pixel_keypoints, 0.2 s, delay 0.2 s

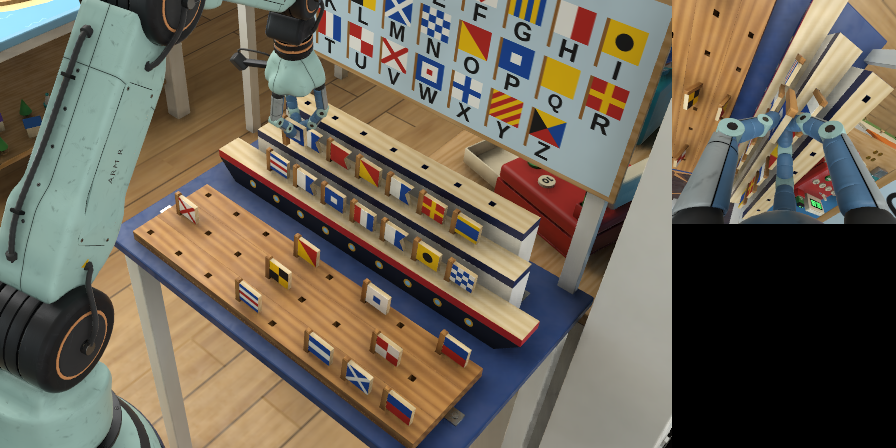R -64 -163 1298, 0 67 74, 67 -55 50, 3, tips 0 -13 146, 6 5 144, -6 5 143. Base. Camera 1733, 2 -72 -69

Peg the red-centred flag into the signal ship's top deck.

R473197530472293528480286526t500517490i492488493m508489493 B500500500
